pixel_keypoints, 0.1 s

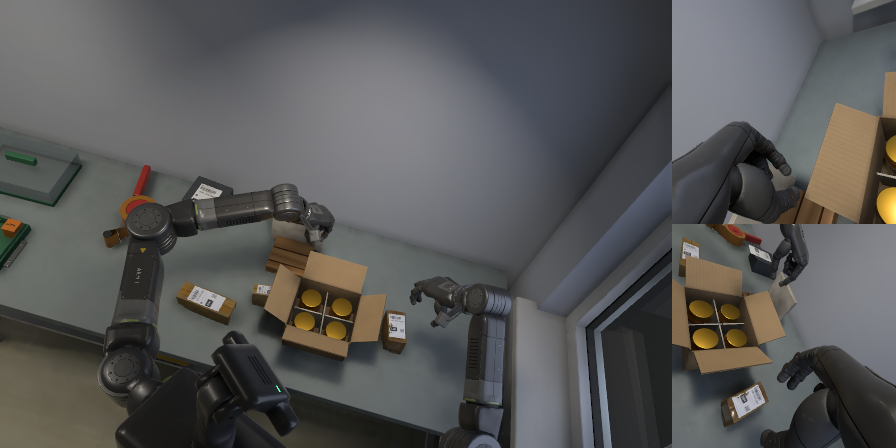R 218 211 1335, -16 61 77, -52 -72 46, 55, tips 15 12 125, 24 82 126, 6 82 126, -10 40 66, -21 39 59. L -51 42 1470, -13 62 77, -81 38 -45, 5, tips 15 -33 124, 16 -61 126, 7 -44 74, -10 -40 66, -21 -39 60. Base. Camera 1387, 16 -61 -77

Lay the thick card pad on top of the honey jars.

R603589500598648499578608501t500500500i500500500m500500500r500500500l500500500 L479451524472496524476491522t500501501i500500500m499501499r500500500l501500499 B500500500
